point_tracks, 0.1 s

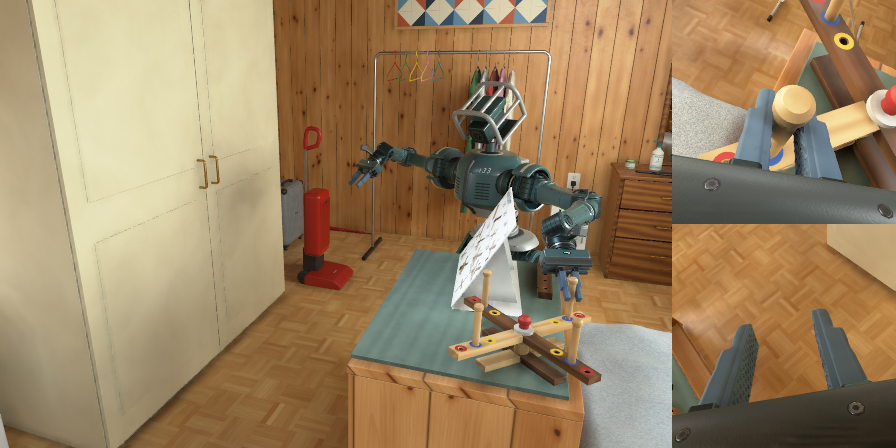R 81 -174 2198, -64 71 -30, -62 -24 75, 41. L 568 172 1240, -7 80 -59, -100 -2 10, 16. Base. Camera 1544, -1 -95 -31
0: (371.6, 163.0, 2.233)
1: (358.8, 183.5, 2.175)
2: (349.6, 180.8, 2.221)
10: (562.4, 252.8, 1.311)
11: (564.0, 294.3, 1.242)
12: (579.5, 294.8, 1.238)
base: (0.000, 0.000, 0.000)

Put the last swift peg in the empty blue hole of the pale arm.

10: (562.3, 253.6, 1.312)
11: (564.1, 295.1, 1.242)
12: (579.1, 295.6, 1.239)
